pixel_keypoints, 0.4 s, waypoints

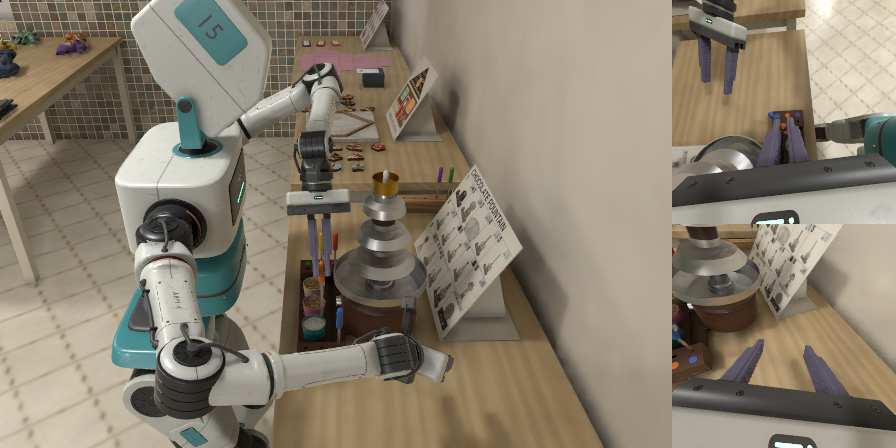R 179 257 1079, 37 21 90, 87 25 -42, 74. L -30 97 1150, 5 100 3, -99 6 -10, 12. Base. Camera 910, 0 -86 -51

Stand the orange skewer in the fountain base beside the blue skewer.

R575694500568682500613707500 L484521490480607490489607488 B500500500
